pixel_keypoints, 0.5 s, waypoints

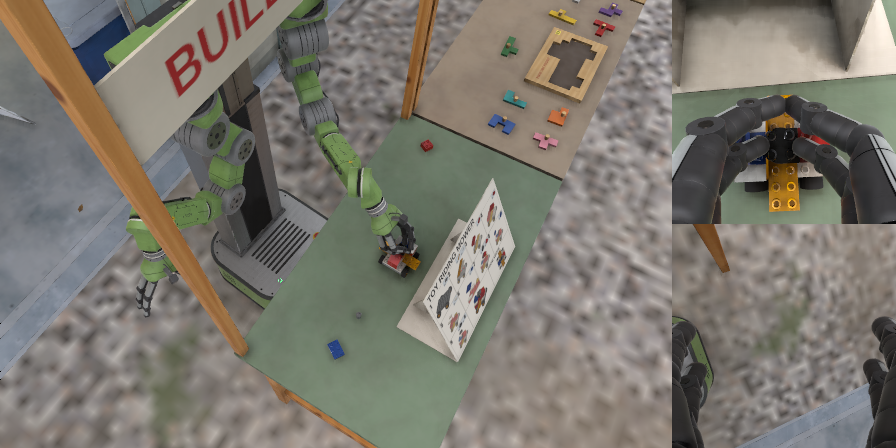R -445 187 1319, -1 76 65, -73 44 -52, 126, tips 18 -74 147, 18 74 147, -18 74 147, -18 -74 147. L 198 67 1427, 53 70 47, -61 71 -35, 0, tips 18 7 146, 18 -6 146, -18 -19 146, -18 15 146. Base. Camera 1387, 0 -48 -87

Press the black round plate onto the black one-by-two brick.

R324556500358583500308624500 L547489501565537501569529501t500498499i500504498m500505499r500496499 B500501500
